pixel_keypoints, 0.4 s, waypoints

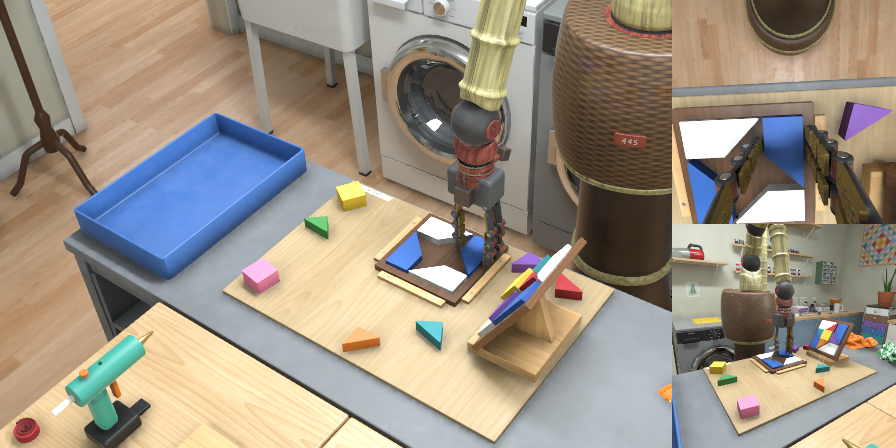R 261 39 1700, 10 76 64, 76 35 -54, 56. Camera 1194, -10 -76 -64

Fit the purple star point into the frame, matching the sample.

R638449497
